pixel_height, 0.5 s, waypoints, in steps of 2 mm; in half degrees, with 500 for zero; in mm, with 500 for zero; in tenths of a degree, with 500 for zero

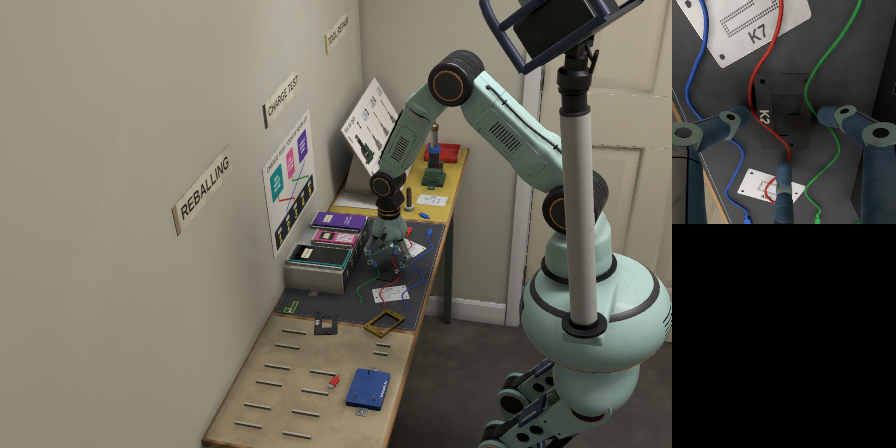R 74 1153 1612, 0 100 0, -65 0 76, 74, tips 0 -45 147, 39 23 147, -39 23 147. Base. Camera 1958, -3 54 84, 100 6 0

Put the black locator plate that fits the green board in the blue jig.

R390264397500500500498t500503500i497498500m503498500
